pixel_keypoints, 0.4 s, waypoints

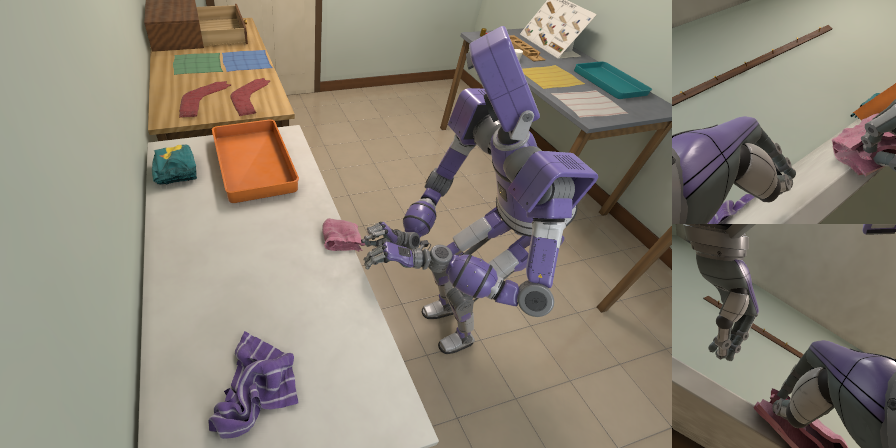R 98 62 1392, -93 30 -24, -3 -68 -74, 0, tips 16 40 123, 17 55 124, 6 45 63, -10 43 56. L 105 118 1287, -82 41 41, 58 57 58, 0, tips 14 -43 123, 22 -51 126, 4 -50 125, -13 -51 122. Base. Camera 1034, 5 -70 -71

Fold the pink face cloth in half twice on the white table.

R557510498527529498527523498t503529485i505472484m500500500r500500500 Lt500499500i500502499m500501500
